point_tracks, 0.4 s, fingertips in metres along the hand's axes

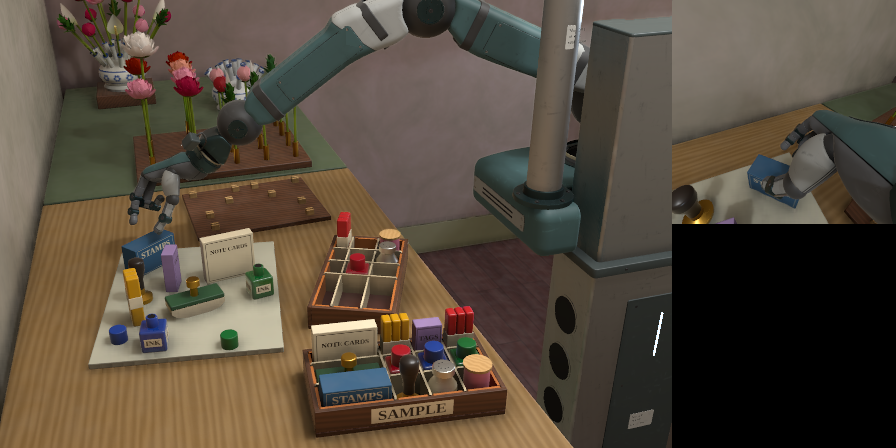R -325 -4 1268, -32 95 -5, -81 -24 54, 31, tips 16 15 124, 15 78 126, 7 44 74. Base. Camera 637, -2 -90 -44
0: (168.9, 154.9, 1.275)
1: (155.8, 224.1, 1.255)
2: (136.0, 217.1, 1.282)
3 thumb: (0.016, 0.015, 0.124)
4 index: (0.015, 0.078, 0.126)
5 middle: (0.007, 0.044, 0.074)
base: (0.000, 0.000, 0.000)

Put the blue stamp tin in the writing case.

0: (169.7, 163.6, 1.282)
1: (156.7, 232.6, 1.262)
2: (137.0, 225.4, 1.289)
